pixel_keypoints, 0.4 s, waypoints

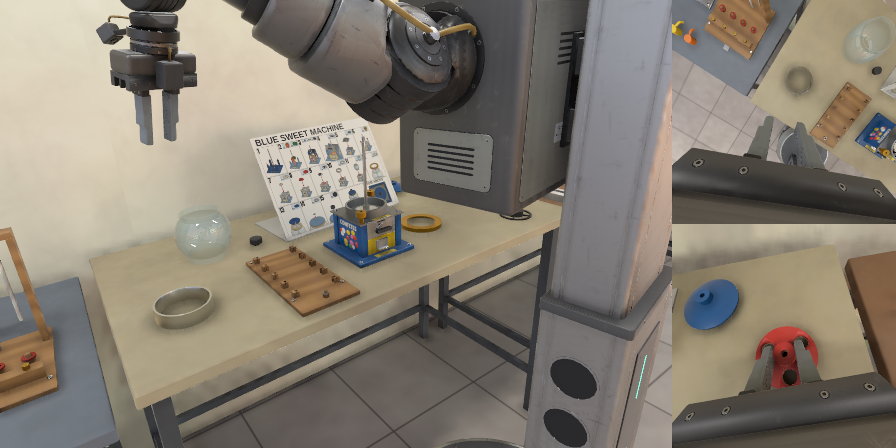R 377 -153 1560, -38 52 77, 77 -29 57, 29. L -274 -139 694, -13 88 45, 59 -29 75, 30. Base. Camera 497, -7 -92 -37

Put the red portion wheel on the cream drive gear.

R628392493605426498608424487 L319243500 B500500500
